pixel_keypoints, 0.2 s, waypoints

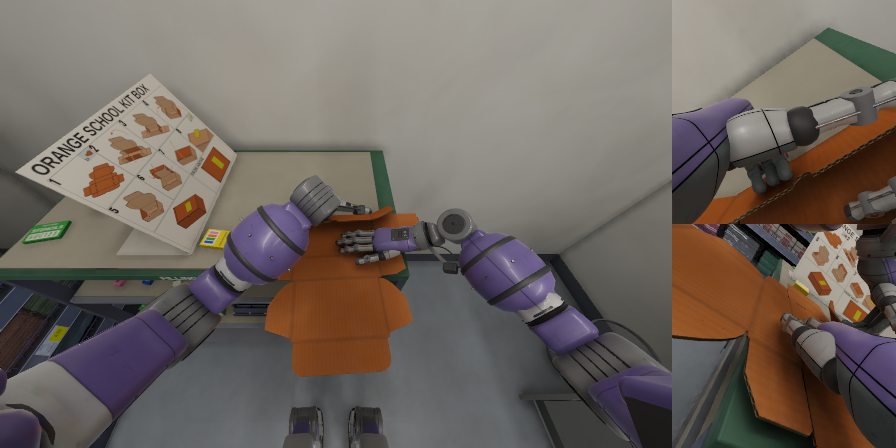R 102 97 603, -25 55 80, -96 -27 -12, 30, tips 55 104 74, 27 143 96, 4 154 101, -18 145 97. L -27 -21 616, 0 55 83, 6 83 -55, 9, tips 120 -12 55, 20 -34 103, 5 -37 105, -10 -36 102. Base. Head 0 52. Camera 1384, 0 -62 -79

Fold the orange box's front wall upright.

R553525517543561510531557517t500500500i500495505m502473522r500497503 L488448507490497509489488502t500500500i498506499m500500500r501499501 B500500500 E501499
